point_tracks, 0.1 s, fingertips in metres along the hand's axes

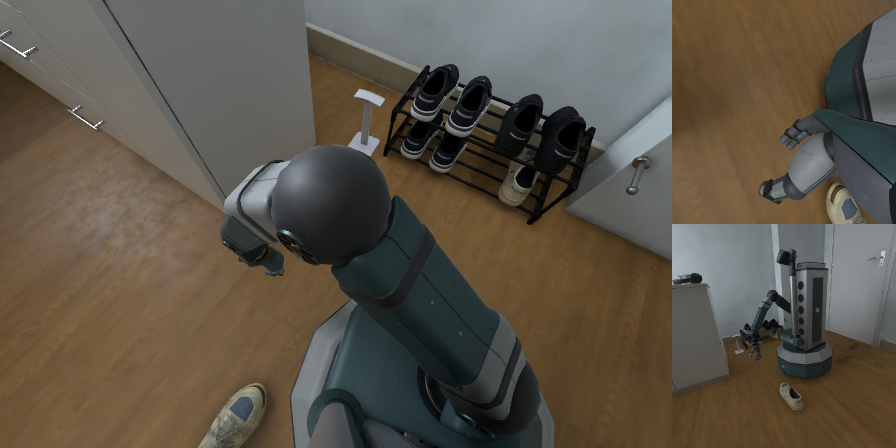R -208 103 777, -59 28 75, 79 38 48, 63, tips 15 8 124, 21 86 126, 4 86 125. Base. Head 20 63. Camera 948, 0 -45 -89
0: (275.8, 253.1, 0.686)
1: (240.4, 257.6, 0.757)
2: (269.6, 267.5, 0.797)
3 thumb: (0.015, 0.008, 0.124)
4 index: (0.021, 0.086, 0.126)
5 middle: (0.004, 0.086, 0.125)
base: (0.000, 0.000, 0.000)
head: (0.348, 1.099)

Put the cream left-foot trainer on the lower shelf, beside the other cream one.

0: (275.4, 253.5, 0.687)
1: (240.0, 258.0, 0.757)
2: (269.3, 267.9, 0.797)
base: (0.000, 0.000, 0.052)
